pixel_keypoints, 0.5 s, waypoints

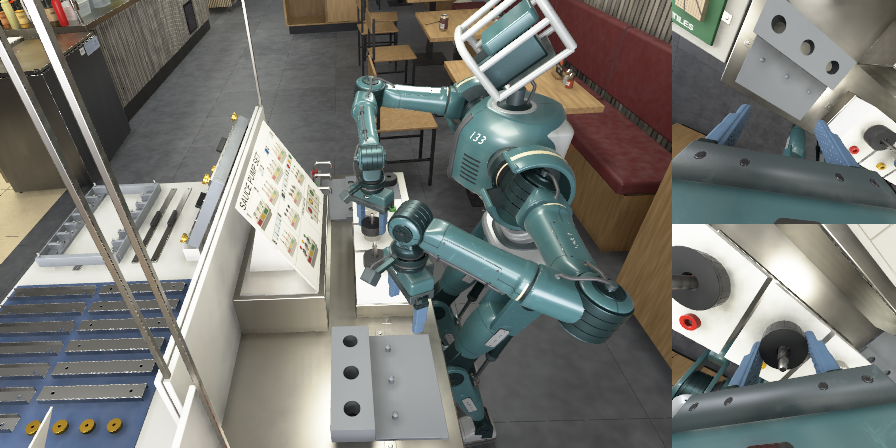R 98 3 1205, 6 79 61, -77 -35 53, 57. L 136 163 860, 6 79 61, -34 -55 76, 90. Base. Camera 913, -6 -79 -61

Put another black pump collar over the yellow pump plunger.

R534449504545511504526496503 L571555500556595500582654500
